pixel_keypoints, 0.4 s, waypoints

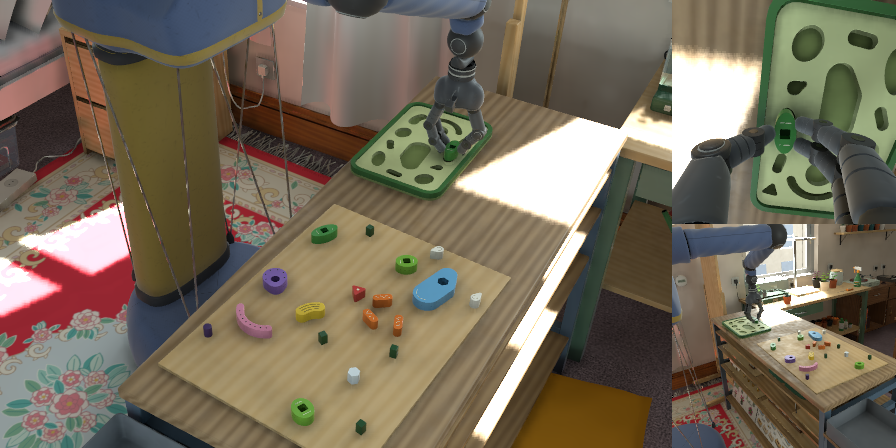R 270 -185 2040, -1 78 63, -90 -29 33, 24, tips 0 -23 176, 15 23 178, -15 24 178. Base. Camera 1185, 1 -78 -63

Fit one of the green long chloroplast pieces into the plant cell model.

R621317503621387504610381502t500507497i500494498m500495499 B500501500
